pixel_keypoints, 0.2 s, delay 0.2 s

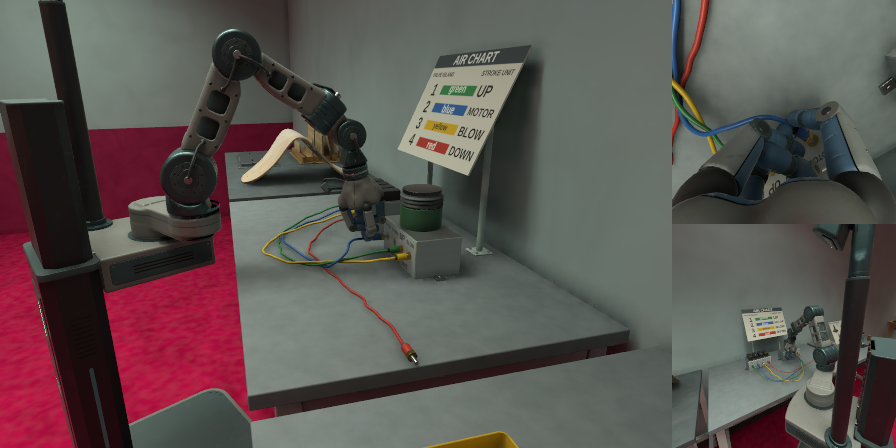R 81 35 1102, 20 92 34, 95 -26 14, 0, tips 0 21 128, 20 0 155, 0 -19 96, 2 0 148. Base. Camera 420, -1 -95 -31

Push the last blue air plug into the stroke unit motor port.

R527452502532521502539518502t500507493i483500491m500496501r513500492 B500500500
